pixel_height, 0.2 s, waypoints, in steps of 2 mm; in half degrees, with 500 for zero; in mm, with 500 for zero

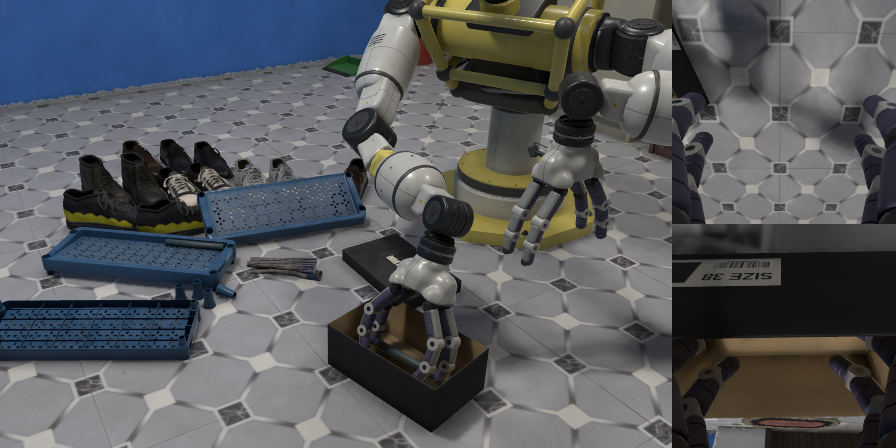R 144 967 1191, -30 90 -31, 70 0 -71, 172, tips 29 -101 235, 29 97 234, -29 79 237, -29 -79 237. L 506 736 1328, 1 100 0, 86 0 50, 202, tips 29 117 235, 29 -117 235, -29 -117 235, -29 117 235. Camera 1022, 0 47 88, 100 0 0

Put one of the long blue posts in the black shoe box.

R398358022499500500485t500508502i500487502m500505499r500495499 L555237143500500500500
